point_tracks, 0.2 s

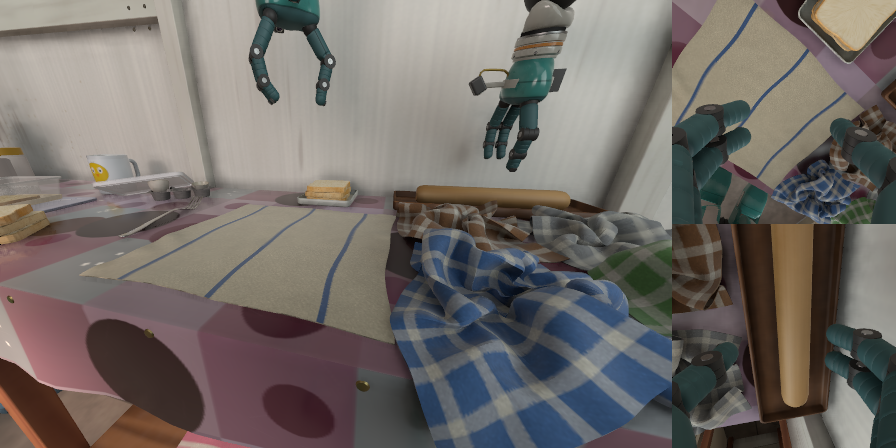R 315 -129 422, 5 87 50, 23 -49 84, 67, tips 0 -44 146, 12 40 147, -12 40 147. L -67 -209 358, 0 94 34, 92 -14 36, 61, tips 0 45 146, 12 -33 147, -12 -33 147. Base. Head 6 20. Camera 937, 0 -94 -34
0: (526.2, 79.1, 0.362)
1: (512.6, 160.6, 0.385)
2: (493.8, 149.6, 0.458)
3: (0.000, -0.044, 0.146)
4: (0.012, 0.040, 0.147)
5: (-0.012, 0.040, 0.147)
10: (287.4, -4.9, 0.316)
11: (317.3, 93.9, 0.373)
12: (267.0, 90.0, 0.343)
13: (0.000, 0.045, 0.146)
14: (0.012, -0.033, 0.147)
15: (-0.012, -0.033, 0.147)
base: (0.000, 0.000, 0.000)
head: (0.098, 0.352)

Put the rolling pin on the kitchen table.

0: (524.6, 82.4, 0.367)
1: (510.2, 162.1, 0.393)
2: (493.6, 152.1, 0.459)
3: (0.000, -0.037, 0.145)
4: (0.012, 0.031, 0.146)
5: (-0.012, 0.031, 0.146)
10: (277.7, 2.0, 0.325)
11: (303.2, 97.5, 0.382)
12: (264.0, 93.9, 0.352)
13: (0.000, 0.036, 0.146)
14: (0.012, -0.026, 0.147)
15: (-0.012, -0.026, 0.147)
head: (0.100, 0.351)
